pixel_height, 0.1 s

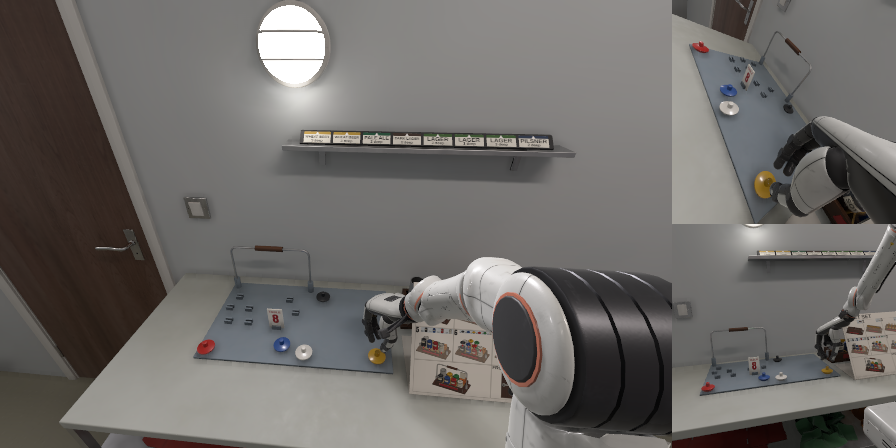R 125 696 555, 0 100 -1, -47 1 88, 20, tips 21 45 177, 34 87 178, 9 87 178, -14 57 94, -30 55 85. Base. Camera 785, 0 49 87, 100 0 0

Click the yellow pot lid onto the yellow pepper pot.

R378340085500500500500t500500500i500500500m500500500r500500500l500500500 B500500500
